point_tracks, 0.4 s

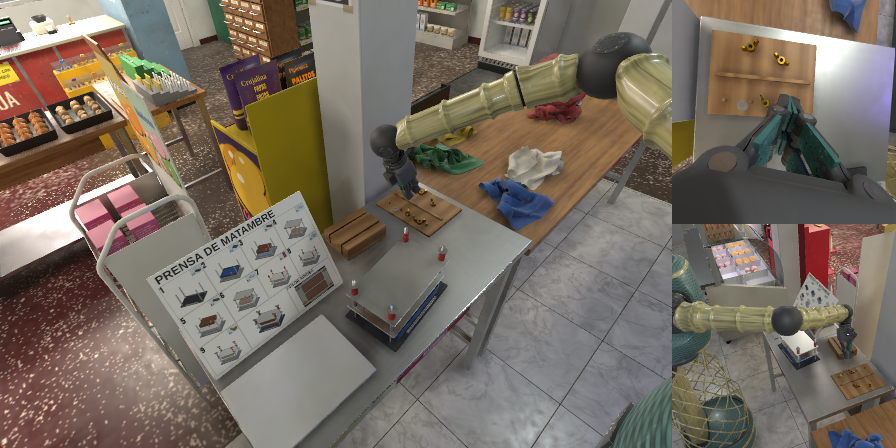R 235 -103 1132, 44 50 74, 49 55 -67, 0. Base. Camera 1722, -8 -72 -69
0: (398.3, 166.1, 1.043)
1: (408.5, 188.3, 1.139)
2: (412.6, 191.5, 1.125)
base: (0.000, 0.000, 0.000)

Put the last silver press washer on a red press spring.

0: (392.9, 165.8, 1.103)
1: (400.0, 183.4, 1.209)
2: (405.0, 185.6, 1.198)
